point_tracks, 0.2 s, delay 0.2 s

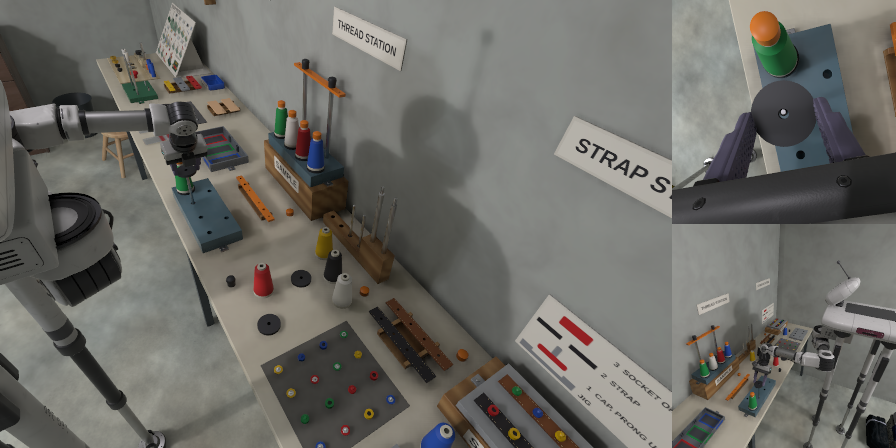R -444 -165 1113, -30 41 86, 84 -31 44, 53. Base. Camera 830, 8 -74 -67
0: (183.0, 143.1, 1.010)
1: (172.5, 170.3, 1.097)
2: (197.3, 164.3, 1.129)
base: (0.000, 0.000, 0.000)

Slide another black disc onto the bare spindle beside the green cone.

0: (187.7, 163.5, 1.053)
1: (179.2, 187.5, 1.143)
2: (199.3, 182.2, 1.170)
